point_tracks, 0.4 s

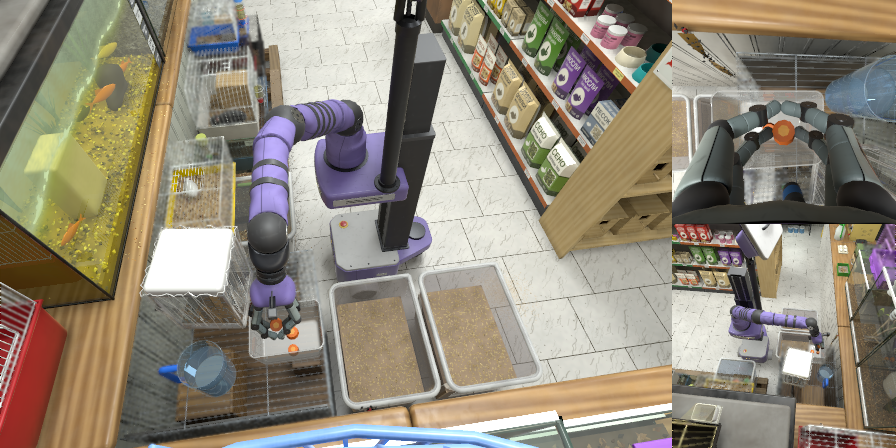R -132 231 823, -2 86 52, -98 7 -16, 0, tips 18 -10 143, 18 5 141, -18 19 146, -18 -20 146. Camera 1828, -2 -56 -83
0: (271.5, 286.3, 0.761)
1: (279.6, 327.8, 0.825)
2: (270.4, 328.8, 0.822)
3: (0.018, -0.010, 0.143)
4: (0.018, 0.005, 0.141)
5: (-0.018, 0.019, 0.146)
6: (-0.018, -0.020, 0.146)

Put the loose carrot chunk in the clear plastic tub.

0: (272.6, 291.6, 0.781)
1: (280.4, 331.8, 0.844)
2: (271.4, 332.8, 0.841)
3: (0.018, -0.009, 0.142)
4: (0.018, 0.004, 0.141)
5: (-0.018, 0.003, 0.140)
6: (-0.018, -0.005, 0.141)
